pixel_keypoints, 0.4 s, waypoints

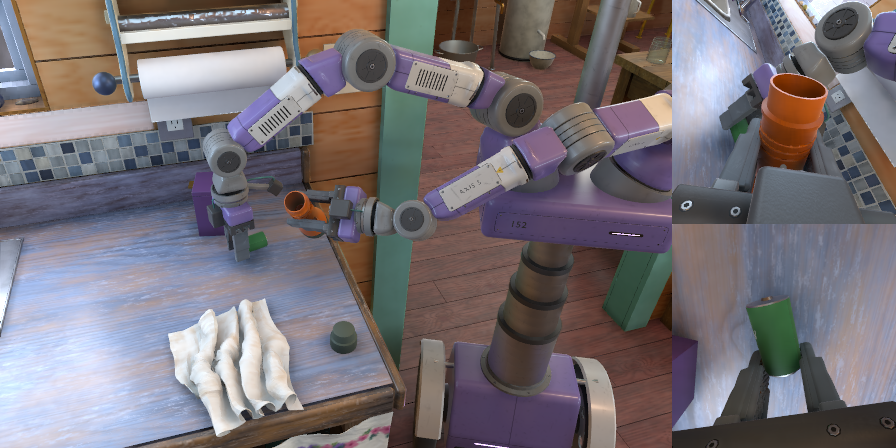R -199 50 1163, 1 80 60, 50 52 -70, 32. L -72 -28 1068, -94 -10 31, 17 -97 19, 43. Camera 1676, 0 -80 -59

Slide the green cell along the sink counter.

R397475511401542501405551520 L521501481462478486455513470
